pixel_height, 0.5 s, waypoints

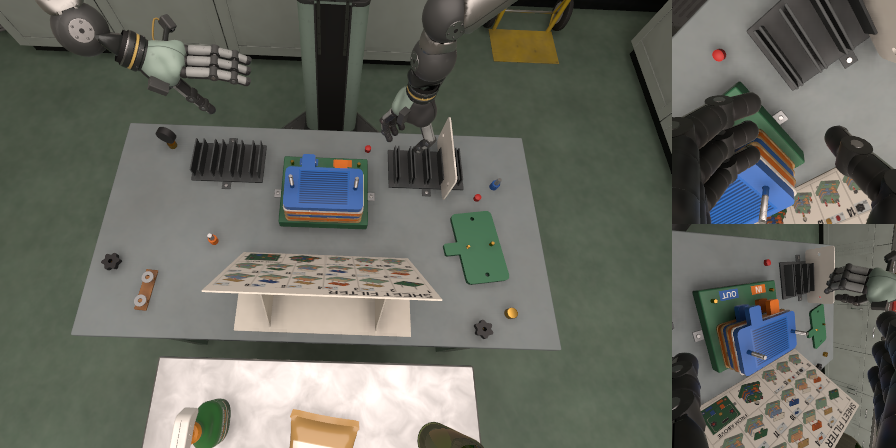R -204 576 507, 77 64 8, 64 -77 -3, 126, tips 0 -76 145, 23 74 147, 0 74 147, -23 74 147. L 178 713 500, -1 100 0, 73 1 -68, 50, tips 0 40 145, 23 -25 146, 0 -27 147, -23 -25 146. Base. Camera 906, 2 93 37, 100 -3 0

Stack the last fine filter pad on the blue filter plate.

R223089331500500500500t500500500i500500500m500499500r500499500 L442119187501443499474t500482500i500506501m500507500r500506501 B500500500
